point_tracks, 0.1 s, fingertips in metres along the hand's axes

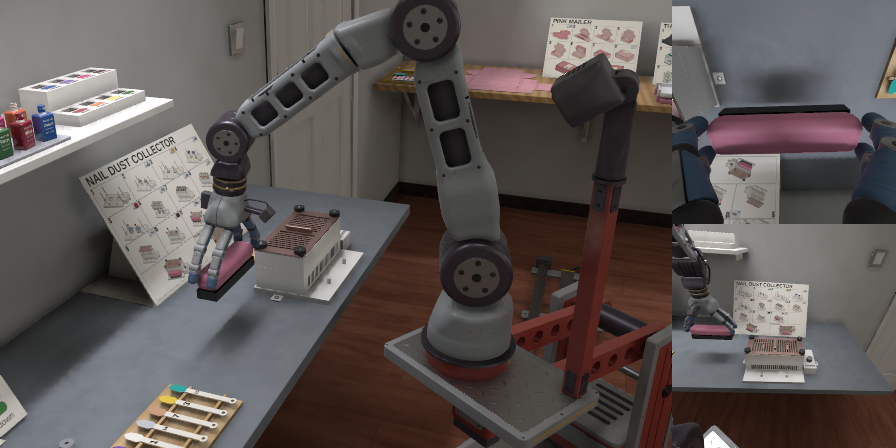R -207 73 1343, -11 90 43, -33 38 -87, 126, tips 18 -88 137, 18 89 136, -18 89 137, -18 -88 137. Base. Camera 1530, 0 -92 -40
0: (227.6, 203.9, 1.291)
1: (242.0, 246.0, 1.406)
2: (205.9, 279.0, 1.280)
3 thumb: (0.018, -0.088, 0.137)
4 index: (0.018, 0.089, 0.136)
5 middle: (-0.018, 0.089, 0.137)
6 ring: (-0.018, -0.088, 0.137)
base: (0.000, 0.000, 0.000)

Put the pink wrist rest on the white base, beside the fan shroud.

0: (255.5, 185.0, 1.321)
1: (267.9, 227.5, 1.436)
2: (235.1, 258.3, 1.310)
3 thumb: (0.019, -0.061, 0.147)
4 index: (0.018, 0.048, 0.149)
5 middle: (-0.018, 0.048, 0.150)
6 ring: (-0.018, -0.048, 0.150)
